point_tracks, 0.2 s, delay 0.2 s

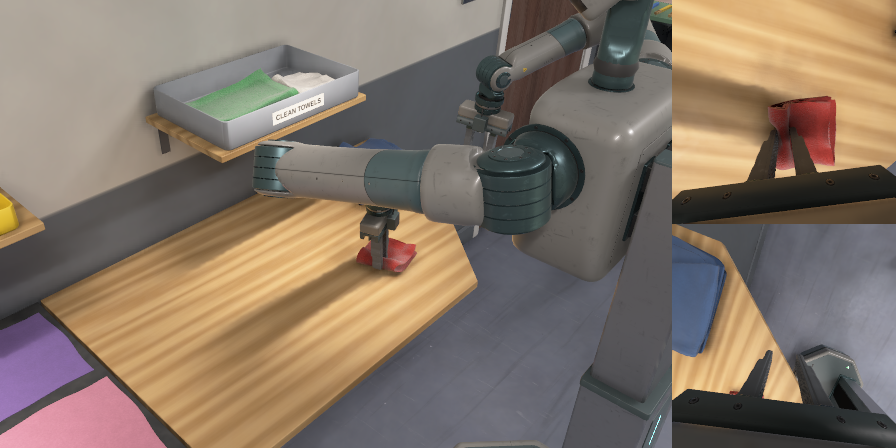R 361 -150 1728, -7 80 59, 86 35 -38, 42. L 109 89 1644, 5 75 65, 42 -61 67, 22. Base. Camera 1015, 0 -83 -56
0: (482.5, 124.6, 1.657)
1: (462.4, 161.9, 1.740)
2: (484.6, 169.4, 1.716)
10: (378.5, 222.4, 1.566)
11: (382.2, 253.5, 1.659)
12: (375.8, 264.4, 1.630)
base: (0.000, 0.000, 0.000)

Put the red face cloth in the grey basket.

0: (482.4, 124.7, 1.657)
1: (462.3, 161.9, 1.740)
2: (484.6, 169.5, 1.717)
10: (378.9, 211.9, 1.551)
11: (382.2, 243.4, 1.644)
12: (377.0, 253.4, 1.619)
